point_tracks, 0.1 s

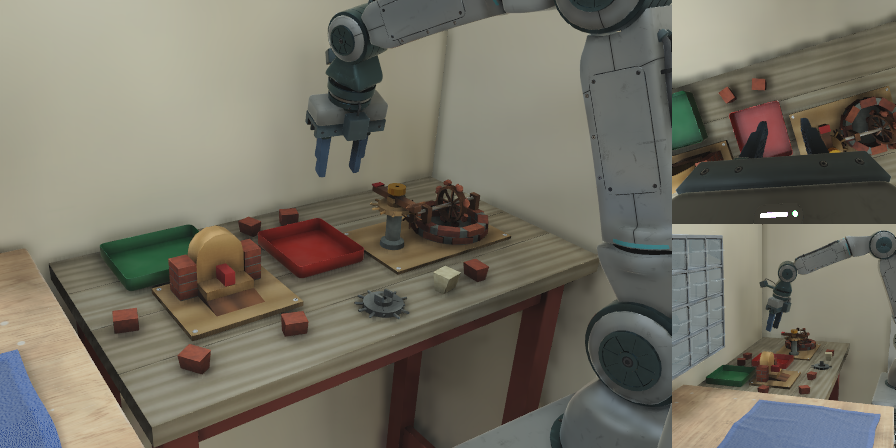R 3 -92 1070, -13 75 65, 92 -15 36, 47. Camera 497, 4 -91 -42
0: (348.2, 98.3, 0.992)
1: (317.3, 167.1, 1.058)
2: (356.3, 162.1, 1.082)

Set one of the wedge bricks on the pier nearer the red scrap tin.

0: (323.3, 120.4, 1.016)
1: (292.7, 179.7, 1.093)
2: (331.8, 175.6, 1.114)
